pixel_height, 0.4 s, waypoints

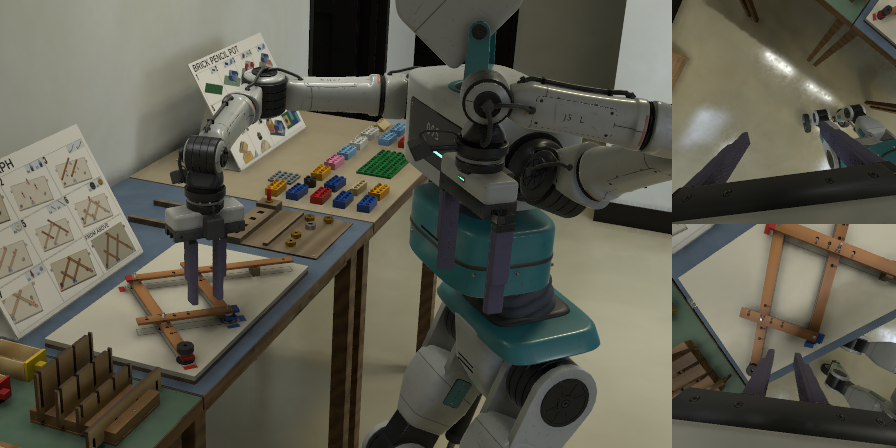R -200 841 1657, -1 100 0, 86 1 50, 36. L 202 622 1287, 0 100 0, -35 0 94, 128. Base. Camera 942, 1 39 92, 100 -4 0

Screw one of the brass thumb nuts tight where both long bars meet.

R230266101501439499500 L467280321500500500500 B499500500
